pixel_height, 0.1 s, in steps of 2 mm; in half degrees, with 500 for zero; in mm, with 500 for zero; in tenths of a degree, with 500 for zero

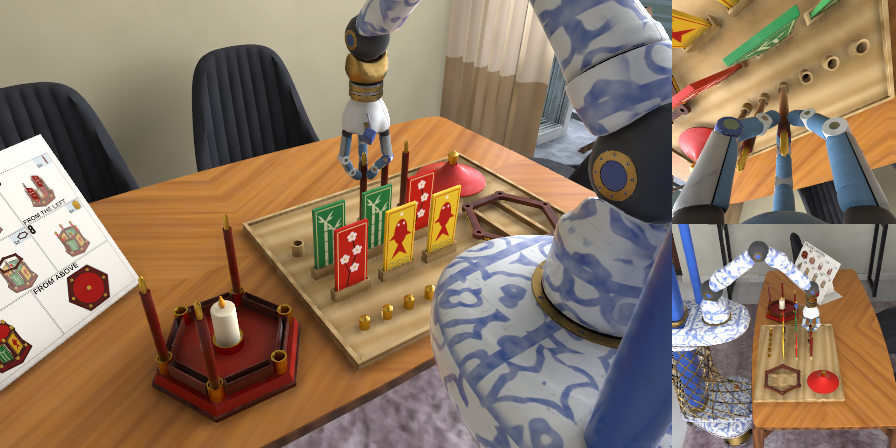R 46 481 879, -1 100 1, -88 -1 48, 11, tips 0 -14 146, 12 7 146, -12 7 146. Base. Camera 1366, -1 57 82, 100 1 0

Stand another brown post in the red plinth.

R363169443500500500489t500513494i484491491m516491491 B500500500
